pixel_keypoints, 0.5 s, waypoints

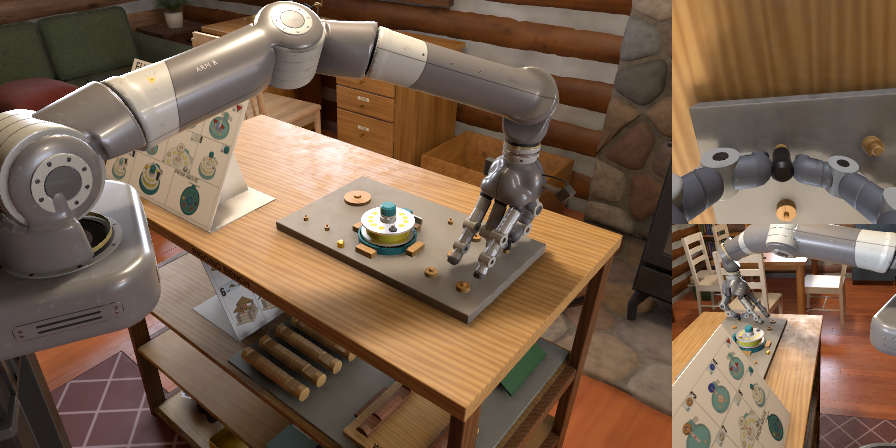R 317 36 1071, 2 86 51, -76 35 -55, 14, tips 0 -21 157, 30 118 162, 0 16 160, -30 114 166. Base. Camera 629, -2 -86 -51

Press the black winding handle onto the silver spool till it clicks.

R676434496671518493665524500t500503500i500487508m500495498r500497502 B500500500
